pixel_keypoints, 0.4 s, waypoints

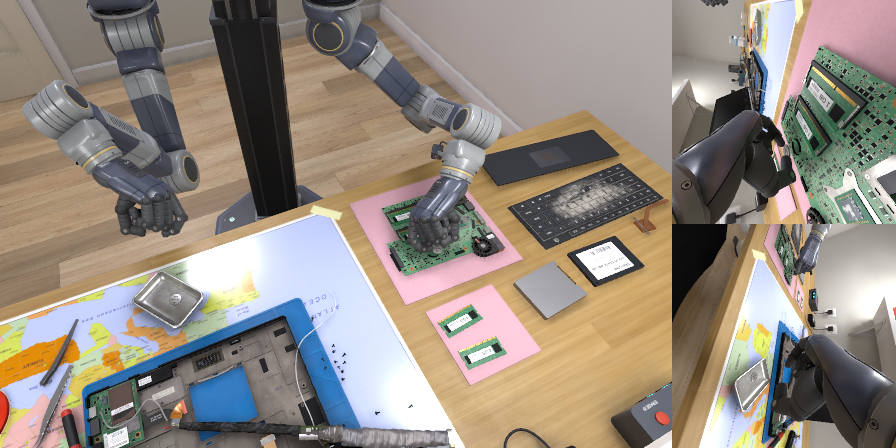R -306 25 696, -2 95 30, 100 3 -2, 14, tips 17 26 106, 17 68 108, 6 43 74, -10 40 66, -22 39 59. L 193 52 784, 25 94 24, 93 -30 23, 7, tips 18 -31 107, 18 -62 108, 6 -45 63, -10 -43 56, -22 -42 51. Camera 678, 0 -61 -79

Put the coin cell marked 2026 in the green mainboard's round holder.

R310415500307521500330521500t500500500i500499500r500500500l500500500 L587449507602537505593542508t500496498i501506498m500500501r500500500l500500500
